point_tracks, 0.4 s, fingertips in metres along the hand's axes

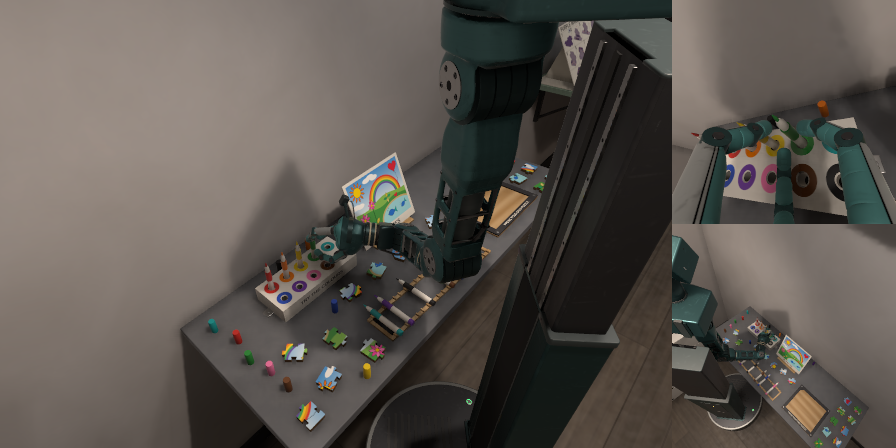R -52 49 1142, -77 18 62, 63 38 68, 34, tips 0 -25 152, 22 13 152, -22 13 152. Base. Camera 873, -7 -77 -64
0: (351.0, 233.9, 1.068)
1: (309.2, 237.6, 1.124)
2: (322.5, 244.7, 1.161)
3 thumb: (0.000, -0.025, 0.152)
4 index: (0.022, 0.013, 0.152)
5 middle: (-0.022, 0.013, 0.152)
base: (0.000, 0.000, 0.000)

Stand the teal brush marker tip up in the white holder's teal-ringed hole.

0: (350.3, 230.9, 1.065)
1: (309.3, 237.2, 1.122)
2: (322.2, 243.5, 1.156)
3 thumb: (0.000, -0.024, 0.152)
4 index: (0.019, 0.011, 0.152)
5 middle: (-0.019, 0.011, 0.152)
